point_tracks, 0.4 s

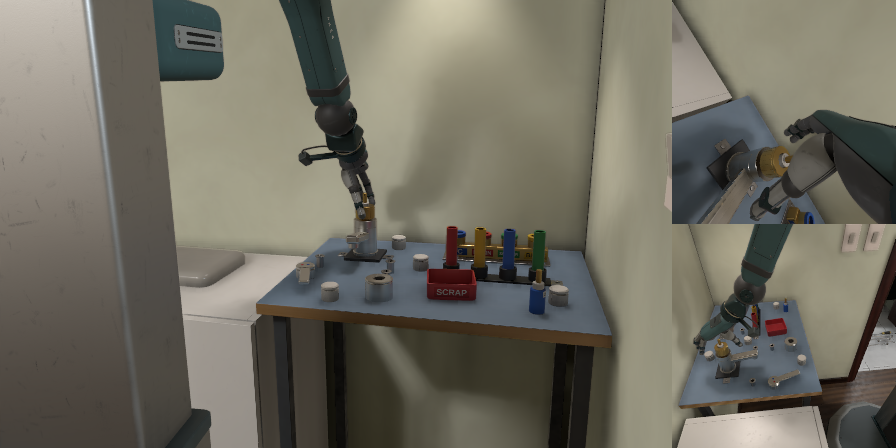R 61 -37 1258, 29 94 21, 14 -26 96, 96, tips 15 -11 123, 21 106 124, 4 105 126. Base. Camera 1231, -3 -97 -24
0: (347.5, 152.6, 1.233)
1: (360.4, 212.4, 1.202)
2: (365.6, 200.1, 1.313)
3: (0.015, -0.011, 0.123)
4: (0.021, 0.106, 0.124)
5: (0.004, 0.105, 0.126)
base: (0.000, 0.000, 0.000)

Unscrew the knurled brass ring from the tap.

0: (355.1, 150.7, 1.224)
1: (352.7, 212.5, 1.198)
2: (369.4, 200.7, 1.303)
3: (0.015, -0.012, 0.123)
5: (0.004, 0.106, 0.126)
